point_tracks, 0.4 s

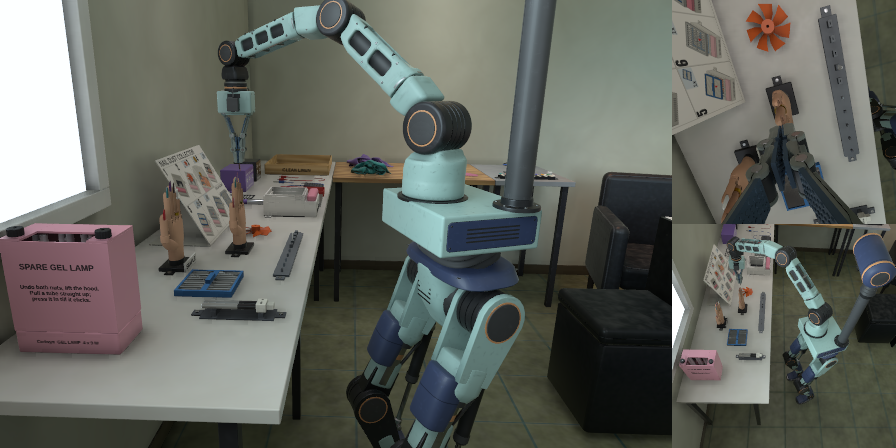R -282 -198 1393, -1 96 27, 100 2 -3, 0. Base. Camera 1255, 1 -96 -27
0: (236.0, 112.7, 1.361)
1: (234.5, 154.9, 1.394)
2: (241.5, 155.0, 1.393)
base: (0.000, 0.000, 0.000)

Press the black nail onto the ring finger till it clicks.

0: (236.3, 124.0, 1.368)
1: (234.6, 165.7, 1.401)
2: (241.4, 165.9, 1.401)
